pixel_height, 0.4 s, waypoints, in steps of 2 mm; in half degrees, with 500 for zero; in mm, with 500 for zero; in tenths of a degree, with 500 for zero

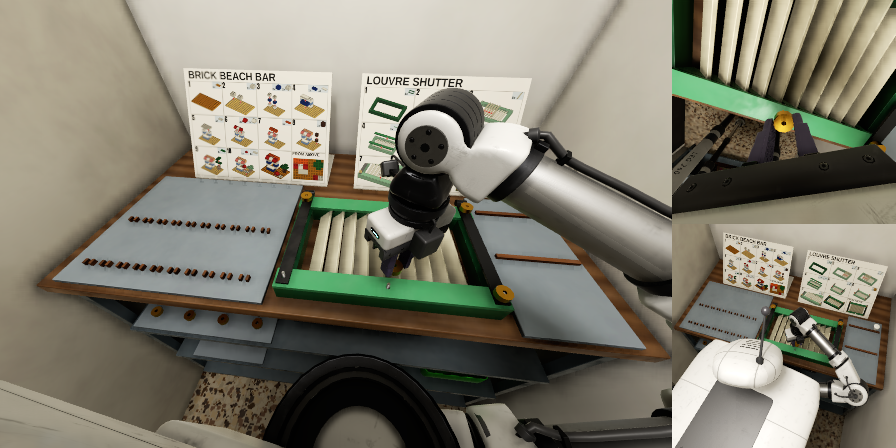R 100 320 217, 1 100 1, 90 -1 44, 25. Base. Camera 1240, 0 72 70, 100 0 0

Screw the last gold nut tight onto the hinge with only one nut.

R333263460500419501490 B500500500
